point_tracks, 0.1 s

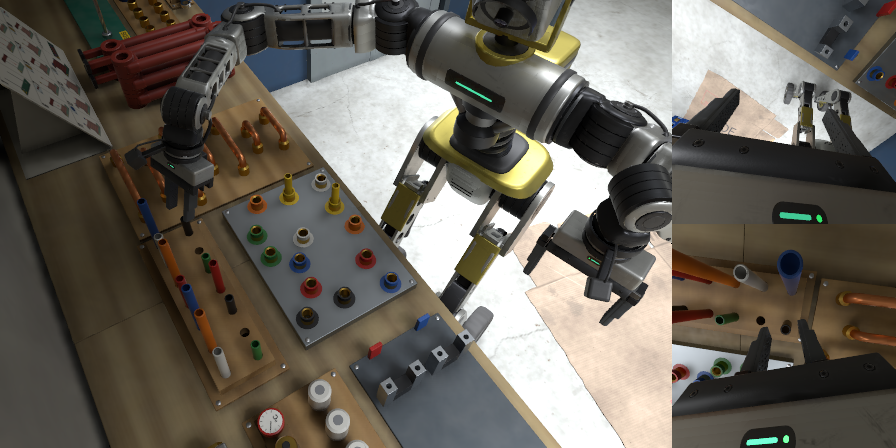R -291 -30 967, -22 76 62, -79 -51 34, 36. L 333 95 739, -4 59 80, -75 -55 37, 110. Base. Camera 1682, 4 -59 -81
0: (181.5, 153.5, 0.893)
1: (189.7, 214.7, 0.957)
2: (169.2, 199.9, 0.976)
10: (606.4, 242.0, 0.642)
11: (527.5, 262.9, 0.763)
12: (610.8, 317.3, 0.715)
base: (0.000, 0.000, 0.000)

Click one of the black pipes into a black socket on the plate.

0: (182.5, 153.9, 0.894)
1: (190.2, 215.0, 0.959)
2: (169.7, 200.1, 0.978)
10: (606.4, 242.2, 0.642)
11: (527.5, 263.0, 0.763)
12: (610.8, 317.4, 0.715)
